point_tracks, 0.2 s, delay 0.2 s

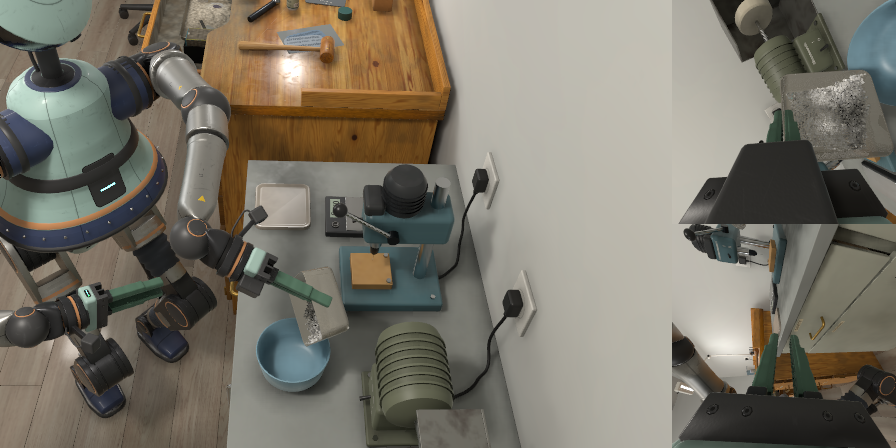R -340 121 1232, 79 -24 57, -23 74 63, 16. L -22 123 1049, 88 44 18, -33 28 90, 3. Camera 1075, 7 -67 -74
0: (90.9, 306.8, 1.163)
1: (155.1, 280.5, 1.220)
2: (153.9, 293.7, 1.243)
10: (254.2, 267.3, 1.027)
11: (319.3, 300.6, 1.060)
12: (323.7, 298.2, 1.039)

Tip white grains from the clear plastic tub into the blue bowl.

0: (90.8, 306.8, 1.163)
1: (155.0, 280.5, 1.220)
2: (153.8, 293.6, 1.243)
10: (245.7, 272.7, 1.028)
11: (313.6, 302.5, 1.056)
12: (316.6, 300.6, 1.037)
